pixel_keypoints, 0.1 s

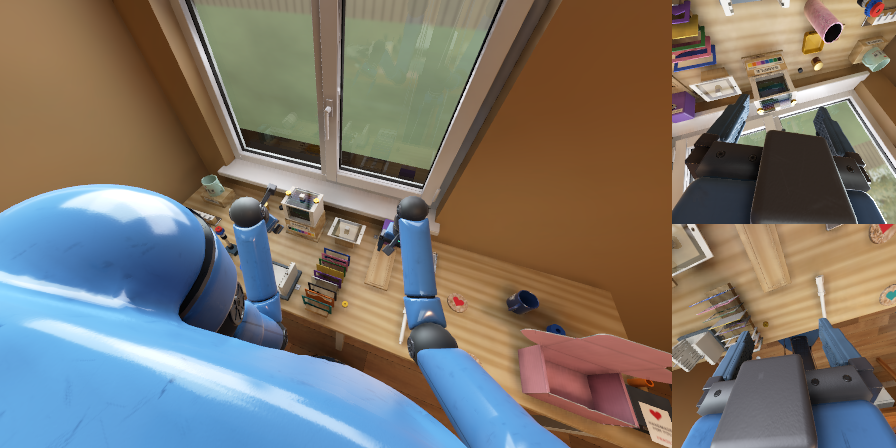R 201 99 765, 0 61 80, 88 38 -29, 94. L -232 -14 762, -8 6 99, -80 -60 -3, 94. Base. Camera 1003, 0 -61 -79

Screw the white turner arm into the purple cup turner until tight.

R567512501543531501574552501 L423487499419478499446507500 B482524500
